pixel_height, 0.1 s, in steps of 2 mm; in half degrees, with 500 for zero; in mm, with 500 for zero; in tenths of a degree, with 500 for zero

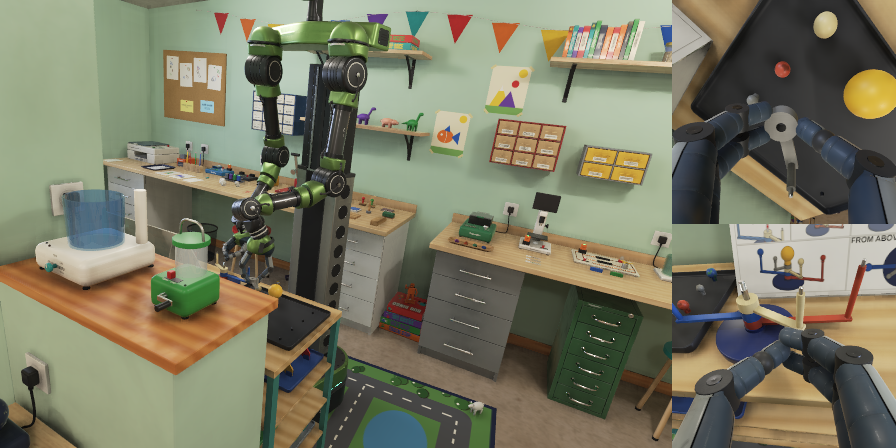R -358 614 1455, -31 37 -87, -94 0 34, 0, tips 0 -3 144, 12 5 146, -12 5 146. L -214 582 1216, -14 98 -12, 97 16 19, 19, tips 0 18 144, 12 -18 146, -12 -18 146. Base. Camera 1443, 3 29 96, 99 -11 0

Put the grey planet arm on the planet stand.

R228255414500500500501t500501500i500499500m500499500 L243264441504451517485t500492497i500508498m500506498 B500500500
